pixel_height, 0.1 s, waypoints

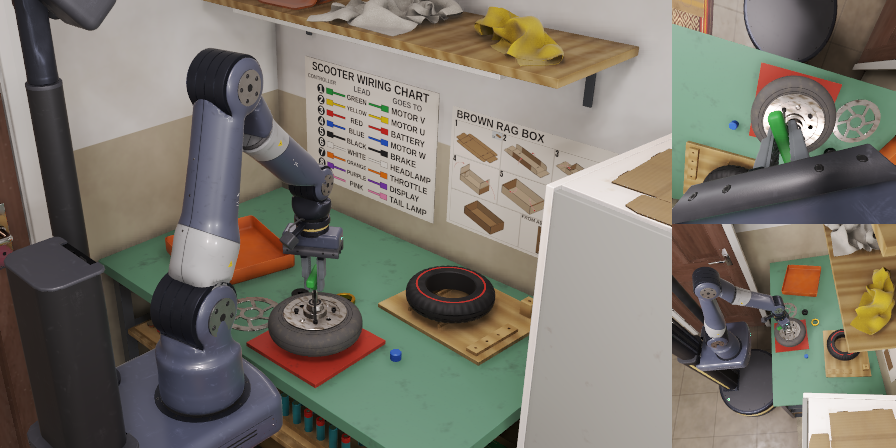R -51 881 1468, 1 100 0, -97 1 23, 15. Base. Camera 1060, 0 45 89, 100 1 0

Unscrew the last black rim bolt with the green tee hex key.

R313283178500488501485 B501500500
